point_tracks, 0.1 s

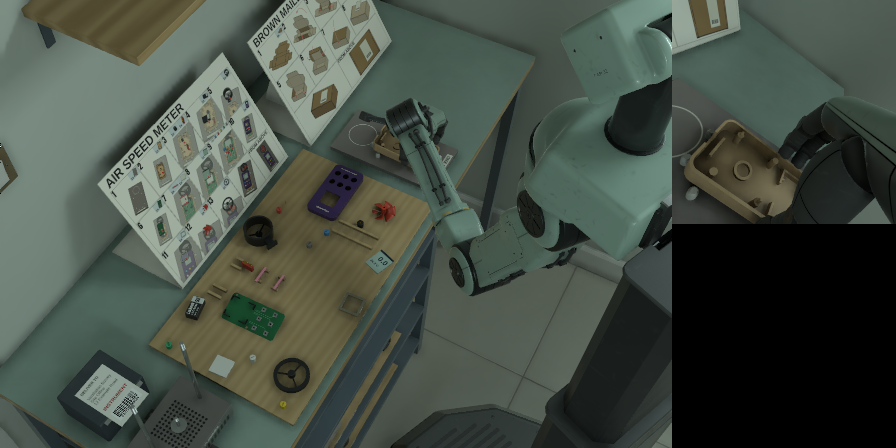R 182 -181 1933, -1 55 83, 48 -73 49, 69, tips 20 11 149, 27 99 150, 5 99 150, -16 97 146. Base. Camera 2288, -1 -59 -81
0: (418.3, 110.6, 1.833)
1: (404.9, 158.3, 1.911)
2: (421.7, 132.1, 1.954)
3: (0.020, 0.011, 0.149)
4: (0.027, 0.099, 0.150)
5: (0.005, 0.099, 0.150)
6: (-0.016, 0.097, 0.146)
base: (0.000, 0.000, 0.000)

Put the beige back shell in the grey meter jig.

0: (418.1, 111.5, 1.835)
1: (406.3, 156.9, 1.917)
2: (420.4, 135.1, 1.953)
3: (0.021, 0.028, 0.148)
4: (0.027, 0.090, 0.150)
5: (0.005, 0.093, 0.149)
6: (-0.016, 0.096, 0.146)
